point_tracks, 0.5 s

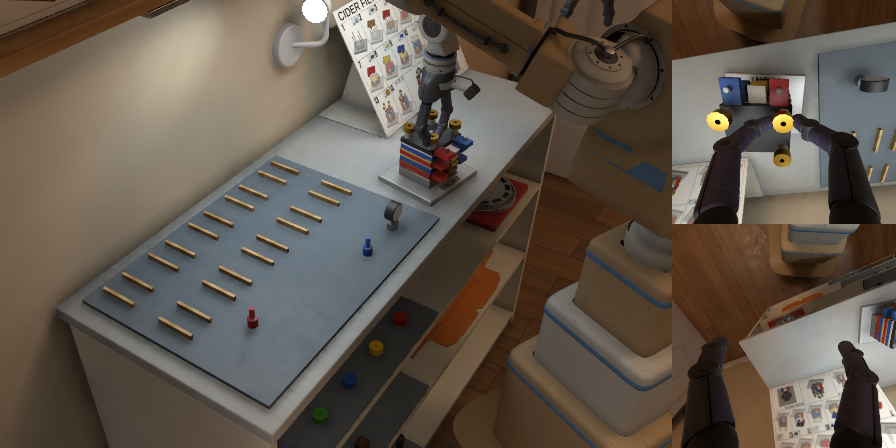R 503 -400 1481, 0 79 62, -85 33 -41, 126, tips 0 -74 146, 0 74 147. L 187 -170 1412, 0 78 62, -64 48 -60, 17, tips 0 16 145, 0 -17 146. Base. Camera 871, 0 -78 -62
0: (594.8, -32.3, 1.407)
1: (607.0, 19.1, 1.511)
2: (555.9, 34.6, 1.451)
3: (0.000, -0.074, 0.146)
4: (0.000, 0.074, 0.147)
10: (436.7, 79.5, 1.338)
11: (426.0, 139.4, 1.401)
12: (436.5, 131.7, 1.423)
13: (0.000, 0.016, 0.145)
14: (0.000, -0.017, 0.146)
base: (0.000, 0.000, 0.000)

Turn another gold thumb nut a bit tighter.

0: (594.9, -32.3, 1.407)
1: (607.0, 19.2, 1.512)
2: (556.0, 34.7, 1.452)
10: (436.7, 79.5, 1.337)
11: (425.3, 135.1, 1.413)
12: (436.8, 135.8, 1.411)
13: (0.000, -0.004, 0.136)
14: (0.000, 0.013, 0.131)
